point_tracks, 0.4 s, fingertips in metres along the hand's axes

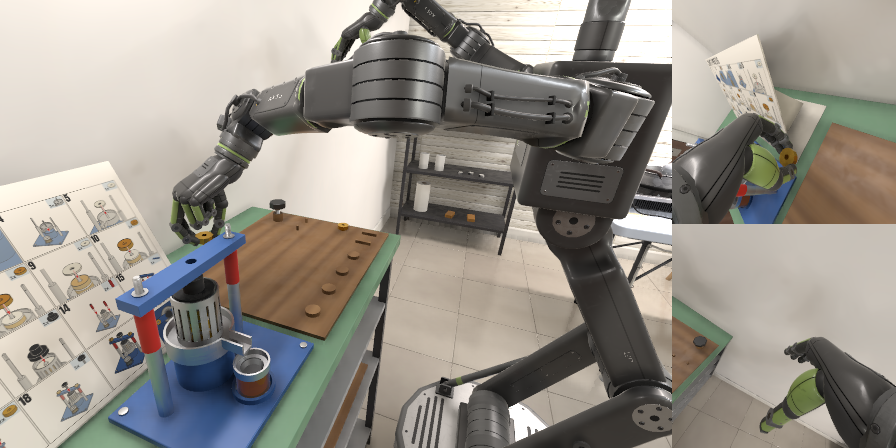R 50 -444 1000, -4 91 41, -93 -18 32, 96, tips 15 -12 123, 21 106 124, 4 106 125, -13 107 122, -28 104 102. L -230 17 614, -4 91 41, 80 -22 56, 21, tips 15 -27 124, 24 -63 125, 7 -64 125, -10 -43 56, -22 -41 51. Base. Camera 416, 4 -91 -41
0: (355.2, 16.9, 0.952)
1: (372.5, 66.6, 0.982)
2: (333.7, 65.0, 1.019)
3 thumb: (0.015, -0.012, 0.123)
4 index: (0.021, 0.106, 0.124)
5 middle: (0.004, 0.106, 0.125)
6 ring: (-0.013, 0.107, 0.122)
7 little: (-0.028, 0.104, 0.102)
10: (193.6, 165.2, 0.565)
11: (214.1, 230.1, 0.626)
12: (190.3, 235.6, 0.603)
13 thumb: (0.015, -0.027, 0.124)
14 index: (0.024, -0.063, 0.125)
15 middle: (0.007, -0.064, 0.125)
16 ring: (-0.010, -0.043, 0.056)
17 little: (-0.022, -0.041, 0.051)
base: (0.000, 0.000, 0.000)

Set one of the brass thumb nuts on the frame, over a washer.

0: (355.4, 16.8, 0.951)
1: (372.6, 66.4, 0.981)
2: (333.8, 64.9, 1.019)
10: (162.2, 146.6, 0.469)
11: (184.2, 226.1, 0.527)
12: (167.1, 231.5, 0.508)
13 thumb: (0.017, -0.049, 0.117)
14 index: (0.022, -0.052, 0.122)
15 middle: (0.006, -0.053, 0.121)
17 little: (-0.021, -0.041, 0.051)
